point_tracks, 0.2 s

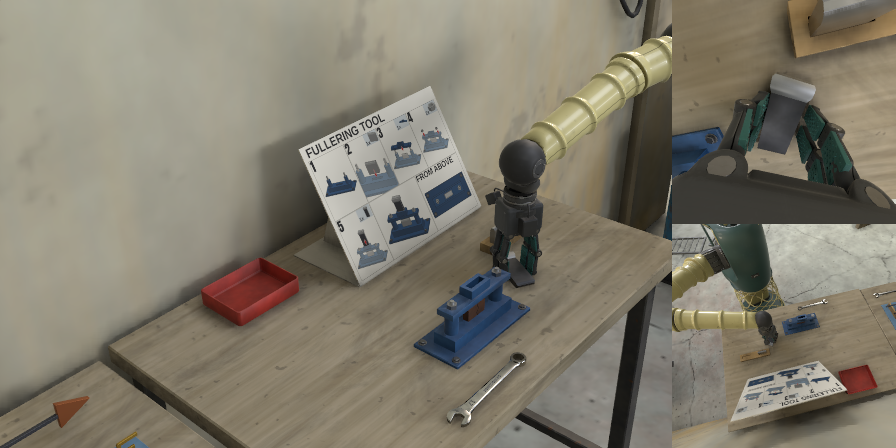R 362 83 1748, 4 87 50, 95 -18 24, 49. Base. Camera 988, -5 -86 -50
0: (517.6, 212.2, 1.689)
1: (498.4, 267.2, 1.740)
2: (529.1, 260.6, 1.757)
base: (0.000, 0.000, 0.000)

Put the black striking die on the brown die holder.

0: (517.6, 212.1, 1.689)
1: (503.1, 266.0, 1.743)
2: (524.4, 261.5, 1.754)
